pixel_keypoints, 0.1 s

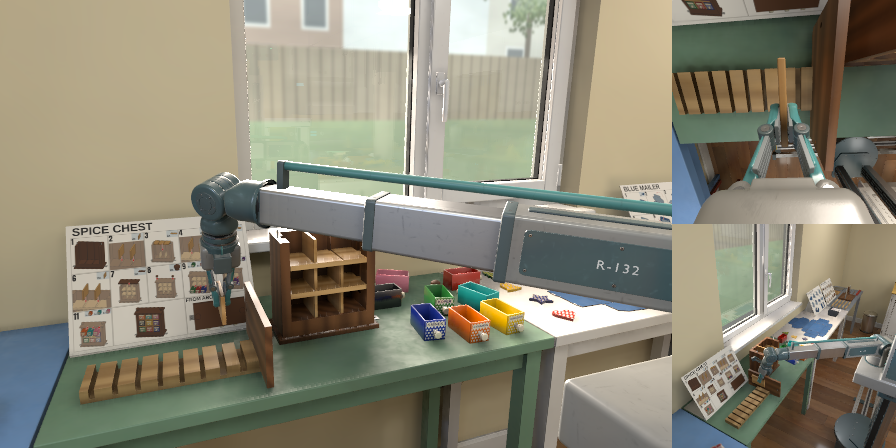R -231 147 934, -10 86 49, 94 -8 32, 7. Base. Camera 1318, 0 -97 -23

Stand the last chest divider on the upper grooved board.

R413498501408576502417574500 B500500500
